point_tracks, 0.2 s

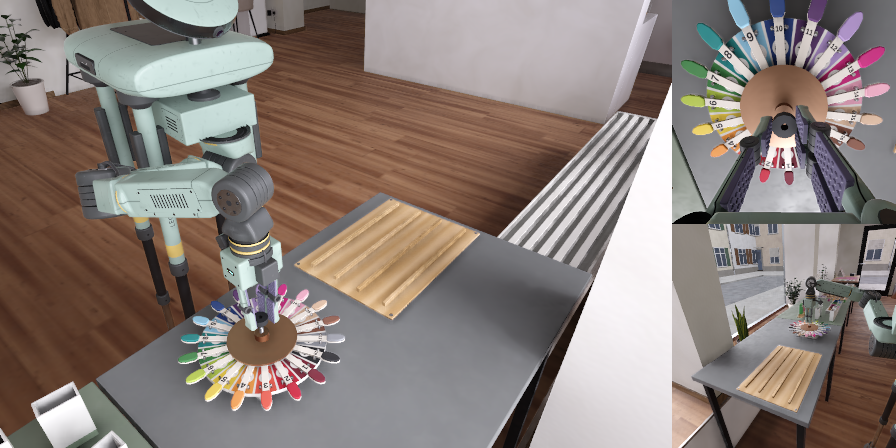R -134 158 819, 1 83 55, 69 -40 60, 26. Base. Camera 690, -1 -83 -55
0: (251.3, 259.0, 0.753)
1: (248.0, 320.2, 0.806)
2: (268.6, 306.7, 0.833)
base: (0.000, 0.000, 0.000)

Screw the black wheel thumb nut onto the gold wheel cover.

0: (251.7, 262.5, 0.757)
1: (250.3, 321.9, 0.812)
2: (267.1, 310.8, 0.834)
